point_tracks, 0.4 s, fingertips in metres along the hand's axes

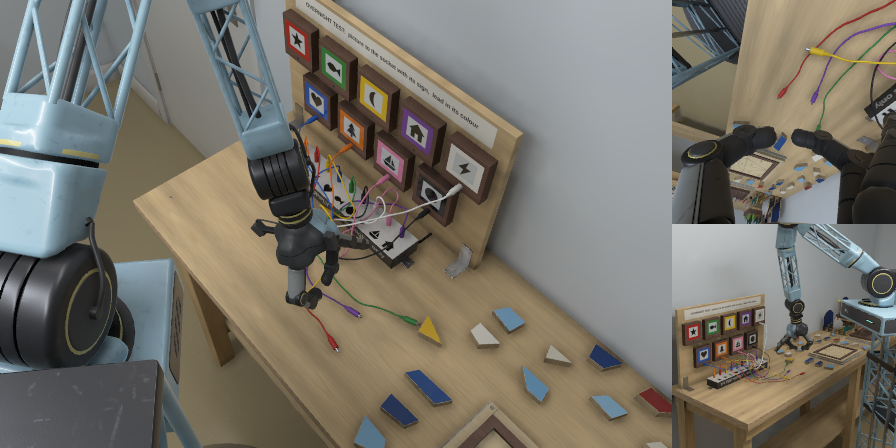R -25 120 1152, 23 74 63, 47 -65 60, 17, tips 0 -21 158, 30 124 157, 0 19 160, -30 123 159. Base. Camera 1156, 0 -60 -80
0: (304.2, 241.1, 1.076)
1: (316.4, 295.6, 1.141)
2: (326.1, 281.1, 1.163)
3 thumb: (0.000, -0.021, 0.158)
4 index: (0.030, 0.124, 0.157)
5 middle: (0.000, 0.019, 0.160)
6 ring: (-0.030, 0.123, 0.159)
base: (0.000, 0.000, 0.000)

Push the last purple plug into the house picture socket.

0: (320.5, 259.5, 1.142)
1: (330.5, 310.0, 1.207)
2: (342.9, 297.3, 1.225)
3 thumb: (0.000, -0.021, 0.157)
6 ring: (-0.030, 0.125, 0.156)
